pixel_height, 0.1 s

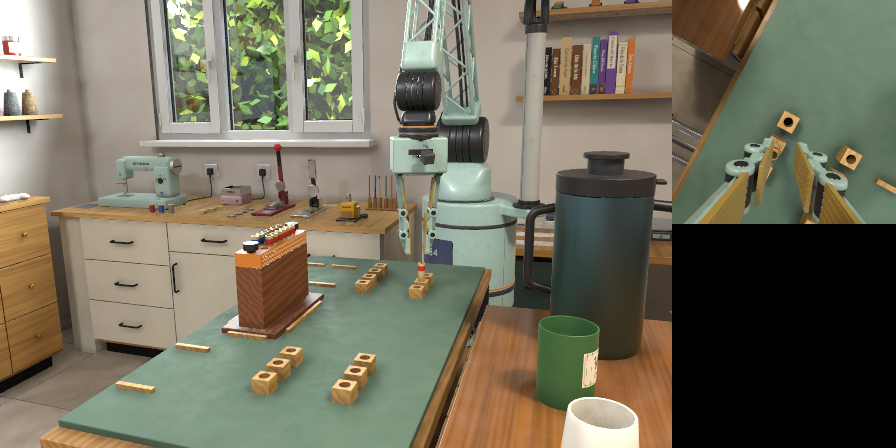R 177 321 1303, -1 100 -1, -100 -1 0, 29. Base. Camera 453, -1 20 98, 100 3 0

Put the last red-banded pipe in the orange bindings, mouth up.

R420246122501497498500 B500500500
